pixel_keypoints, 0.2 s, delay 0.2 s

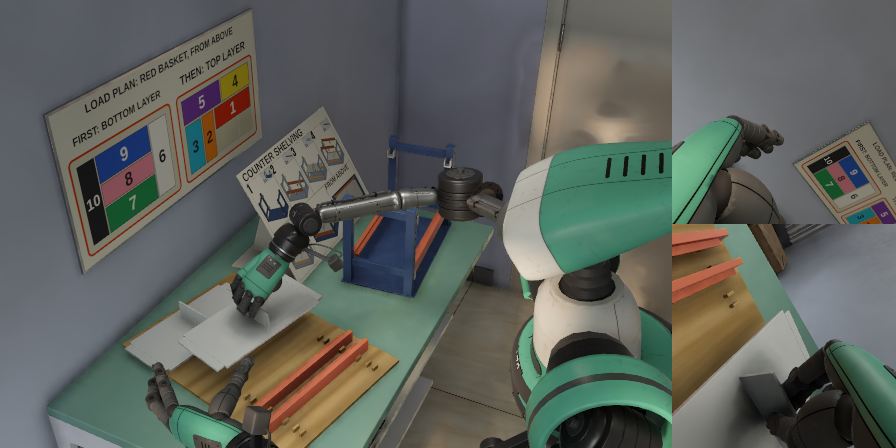R -171 175 1545, -35 65 67, -51 47 -72, 0, tips 16 38 124, 21 53 126, 5 51 124, -13 48 122, -28 50 109. L -175 191 996, -7 -57 82, 99 -10 1, 96, tips 15 12 123, 21 -106 124, 4 -106 125, -13 -107 122, -28 -104 102. Base. Camera 1886, -2 -84 -54

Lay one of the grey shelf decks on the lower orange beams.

R452510493436563493429573490t500516494i499489496m500497499r501497498l500501500 L360825500 B500500500
